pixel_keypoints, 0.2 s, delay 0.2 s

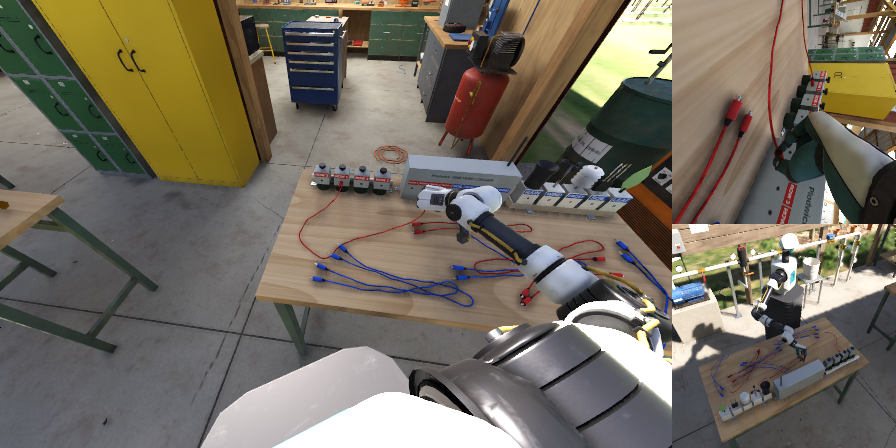R 315 -69 806, 24 -6 97, -96 -15 23, 1, tips 16 35 124, 16 58 126, 6 45 63, -10 43 56, -22 42 51. Base. Head -22 48. Camera 635, 0 -66 -75

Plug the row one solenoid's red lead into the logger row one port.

R583454556578457552575457548t500506498i501493498m500500501r500500501l501500500 B500500500
